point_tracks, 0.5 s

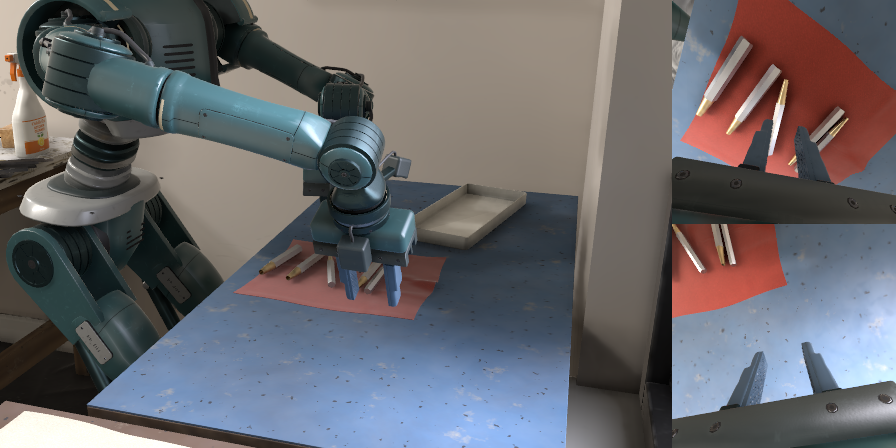R 45 81 978, 13 75 65, 93 12 -33, 42. L 3 24 1252, -3 96 27, 100 3 3, 27. Base. Camera 475, 1 -95 -32
0: (360.4, 215.7, 0.900)
1: (347.6, 286.1, 0.989)
2: (396.3, 293.8, 0.968)
10: (339.3, 162.4, 1.220)
11: (351.8, 238.6, 1.252)
12: (321.5, 237.8, 1.251)
base: (0.000, 0.000, 0.000)

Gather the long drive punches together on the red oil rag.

0: (361.0, 217.0, 0.901)
1: (347.8, 287.2, 0.990)
2: (396.9, 295.0, 0.969)
10: (332.2, 164.2, 1.214)
11: (345.1, 239.7, 1.252)
12: (314.8, 239.3, 1.249)
